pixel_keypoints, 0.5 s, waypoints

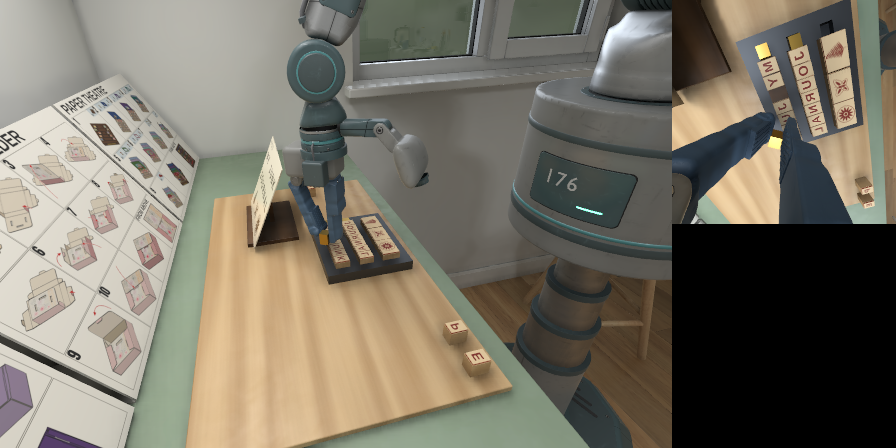R -6 13 588, 8 87 48, 92 11 -37, 13. Base. Camera 381, -4 -86 -51

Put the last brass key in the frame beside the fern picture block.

R516379666519469647532465668 B500500500
